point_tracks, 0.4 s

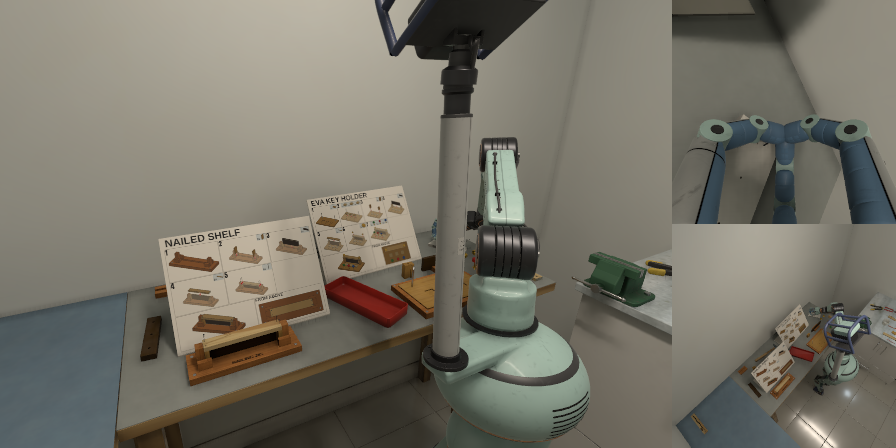R 417 42 1554, -58 28 76, 53 -58 62, 0, tips 0 -6 133, 6 3 133, -6 5 133. Base. Camera 634, 0 -94 -35
0: (456.0, 225.1, 1.463)
1: (431.7, 234.3, 1.548)
2: (433.4, 231.5, 1.560)
3: (0.000, -0.006, 0.133)
4: (0.006, 0.003, 0.133)
5: (-0.006, 0.005, 0.133)
base: (0.000, 0.000, 0.000)

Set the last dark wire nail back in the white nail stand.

0: (458.2, 232.9, 1.466)
1: (431.6, 235.3, 1.551)
2: (433.7, 232.4, 1.562)
3: (0.000, -0.002, 0.130)
4: (0.002, 0.000, 0.129)
5: (-0.002, 0.001, 0.130)
